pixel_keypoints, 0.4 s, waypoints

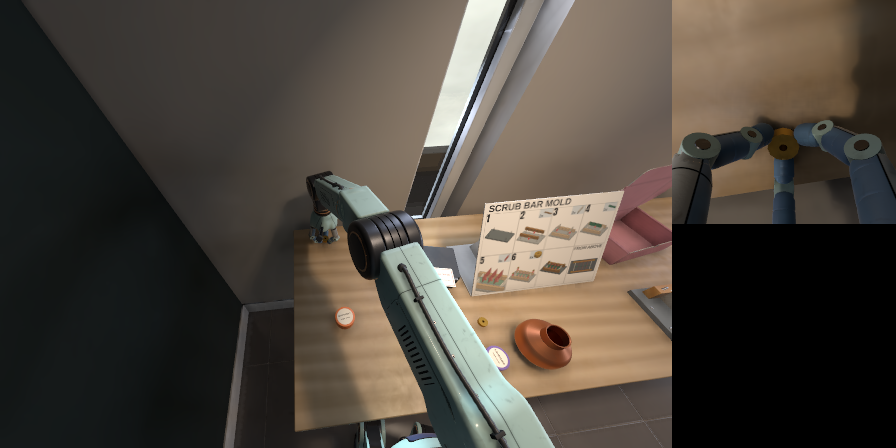R -40 52 907, 1 65 76, -81 -45 39, 20, tips 0 -18 146, 16 9 146, -16 9 146. Base. Head 8 50. Camera 746, 0 -64 -77

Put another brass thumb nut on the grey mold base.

R487462424491503435485498429t500506498i494496497m506497498 B500500500
